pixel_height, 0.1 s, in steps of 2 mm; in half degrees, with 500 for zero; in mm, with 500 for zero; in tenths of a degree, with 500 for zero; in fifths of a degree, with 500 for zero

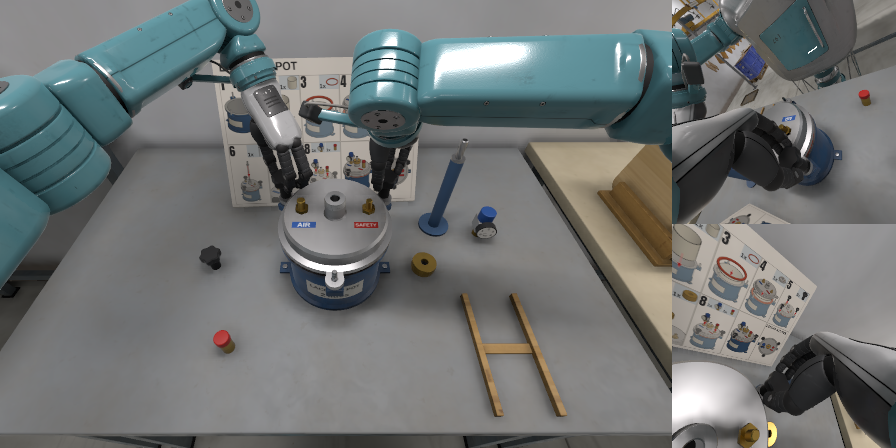R 82 329 381, 0 100 0, 48 0 88, 33, tips 18 21 125, 22 69 125, 4 69 125. L -86 331 378, -1 100 0, -67 0 75, 33, tips 16 -22 125, 22 -70 126, 4 -71 125. Base. Head 0 50. Camera 1278, 0 77 64, 100 0 0

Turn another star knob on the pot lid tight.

R386173474499455500512t498493499i499508500m500507500 L282175473500455500513t500508500i499492500m500494500 B500500500
